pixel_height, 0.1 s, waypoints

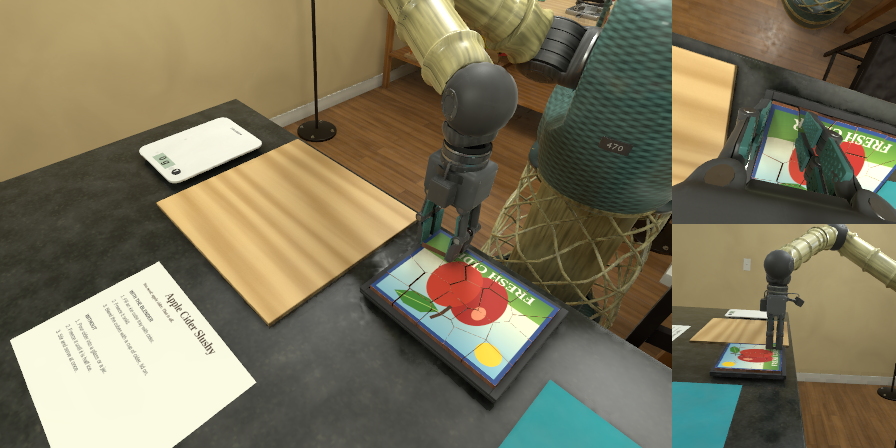R 174 460 469, 0 100 -1, 68 0 -74, 44. Camera 505, 0 68 73, 100 0 0

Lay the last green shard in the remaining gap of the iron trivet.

R443237043500500500495
